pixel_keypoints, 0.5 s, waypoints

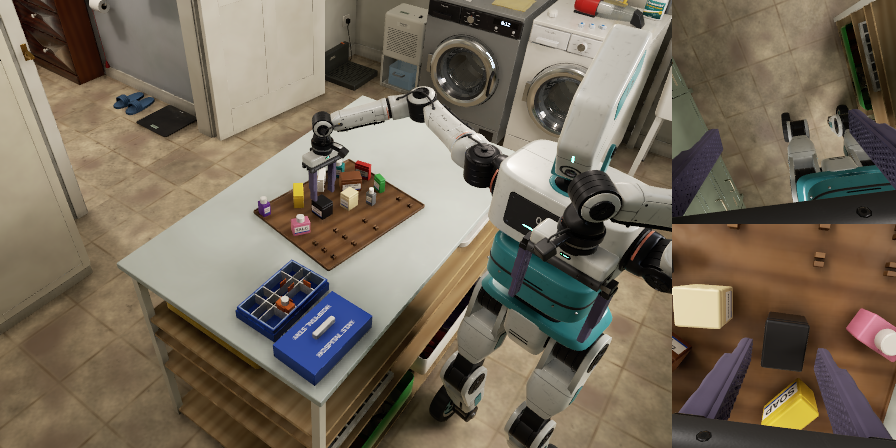R -44 -105 1875, -1 75 66, -74 44 -51, 63. L 377 153 1008, -1 75 66, -67 -50 55, 128. Base. Camera 1259, 1 -75 -66

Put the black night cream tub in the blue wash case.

R486421514495457513476472513 L729556500
